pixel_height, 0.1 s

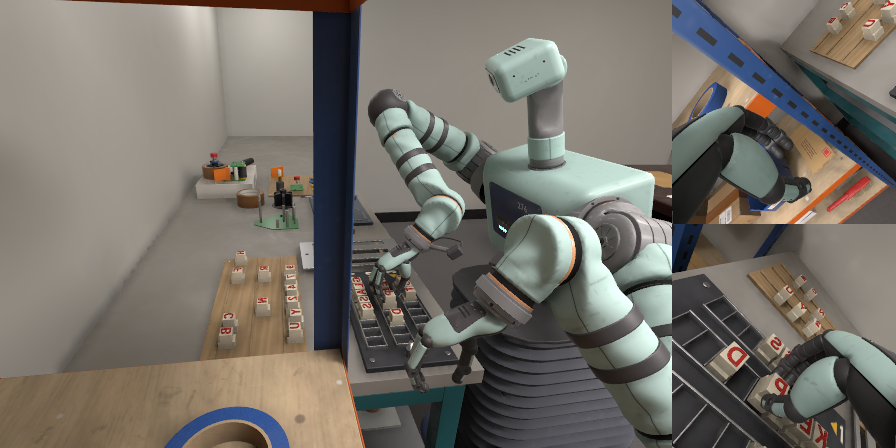R 119 425 672, -2 100 0, -99 -2 -15, 18, tips 13 24 104, 18 54 105, 3 55 105. L 136 350 364, 0 100 0, 99 0 15, 34, tips 13 -16 104, 18 -63 106, 4 -63 105. Base. Camera 470, 1 37 93, 100 -2 0

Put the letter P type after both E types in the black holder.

R388297037500500500485t501514497i499491497m500495498 L439376121500500500501t500500500i500500500m500500500
